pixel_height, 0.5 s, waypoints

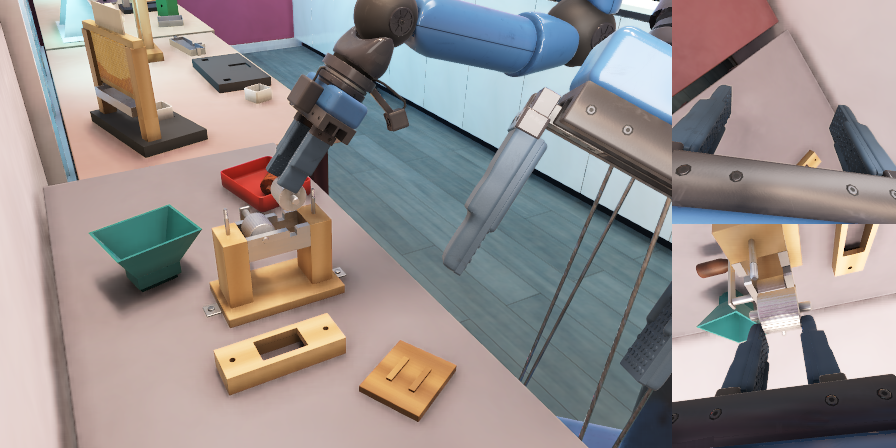R -66 319 658, -55 79 -26, 41 -1 -91, 33. L 107 183 229, -50 81 -30, -85 -40 34, 94. Base. Camera 504, 0 51 86, 100 1 0

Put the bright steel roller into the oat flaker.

R281185164501495503467 L555301321 B500500500
